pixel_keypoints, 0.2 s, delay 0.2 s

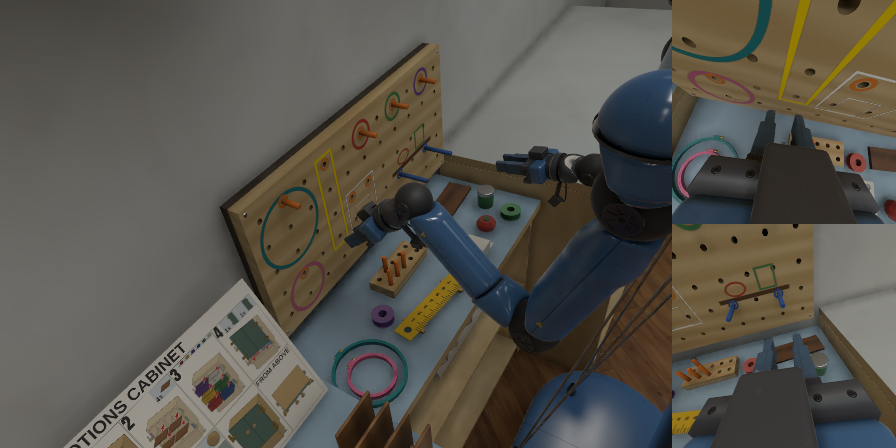R 434 -157 1311, -66 -16 74, 68 -55 48, 25. L 45 29 1172, -47 32 82, 55 -62 56, 25. Base. Camera 1016, -17 -75 -64

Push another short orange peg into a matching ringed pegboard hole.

R711413500 L544481584538517575528536574 B500500500
